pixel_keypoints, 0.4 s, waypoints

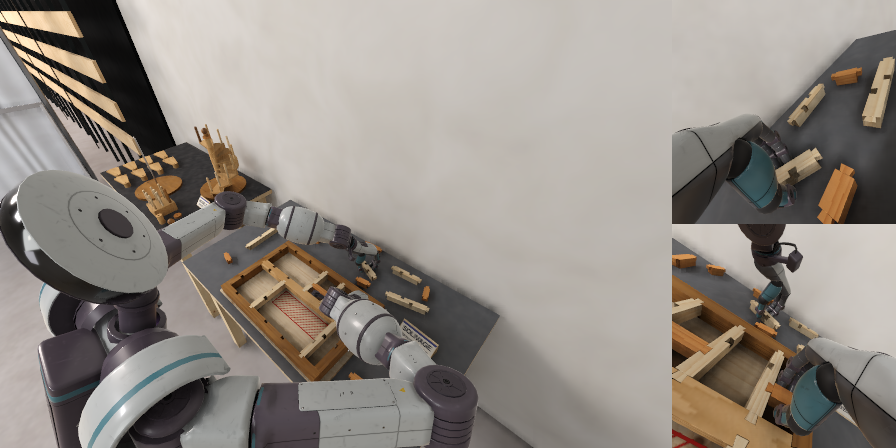R 76 358 1170, 6 77 63, 70 -48 53, 19, tips 20 38 152, 34 77 155, 9 77 154. L 145 200 1394, 6 78 63, -90 31 -30, 33, tips 21 -31 153, 34 -84 155, 9 -84 154. Base. Camera 1848, -6 -78 -63

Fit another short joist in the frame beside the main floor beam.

R518608502516640505521633499t501507498i499496498m499496498 L530535500526565501534561498t501496500i500504500m500502501 B500500500
